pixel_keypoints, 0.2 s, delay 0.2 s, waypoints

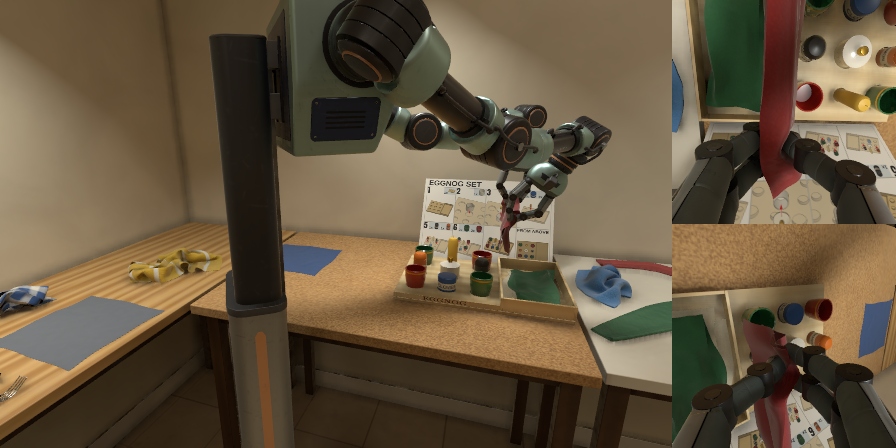R 448 -21 980, -49 75 43, -79 -60 14, 0, tips 0 -6 147, 12 6 148, -12 5 148. L 512 -70 1146, -8 95 30, -94 -17 30, 0, tips 0 6 147, 12 -6 148, -12 -5 148. Base. Camera 510, -2 -96 -28

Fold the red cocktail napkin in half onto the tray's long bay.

R709451511679511510672504510t500513494i500489496m500491495 L680421509668480509675482509t500488494i500509496m500511495 B500500500
